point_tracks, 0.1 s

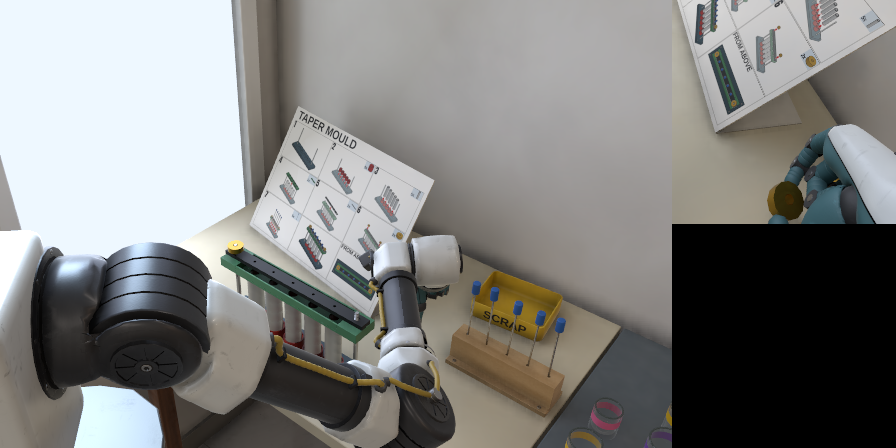R 142 153 1255, -3 82 58, 12 -57 81, 14, tips 18 26 107, 17 66 108, 7 45 63, -10 42 56, -22 41 51. Base. Camera 1729, 1 -83 -56
0: (421.8, 255.7, 1.185)
1: (414.8, 315.8, 1.241)
2: (415.4, 303.1, 1.268)
3: (0.018, 0.026, 0.107)
4: (0.017, 0.066, 0.108)
5: (0.007, 0.045, 0.063)
6: (-0.010, 0.042, 0.056)
7: (-0.022, 0.041, 0.051)
base: (0.000, 0.000, 0.000)

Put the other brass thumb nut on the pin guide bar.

0: (422.7, 255.8, 1.185)
1: (415.7, 313.3, 1.246)
2: (416.0, 305.7, 1.262)
3: (0.017, 0.031, 0.105)
4: (0.018, 0.059, 0.105)
6: (-0.010, 0.041, 0.057)
7: (-0.021, 0.041, 0.051)
base: (-0.021, 0.021, -0.007)
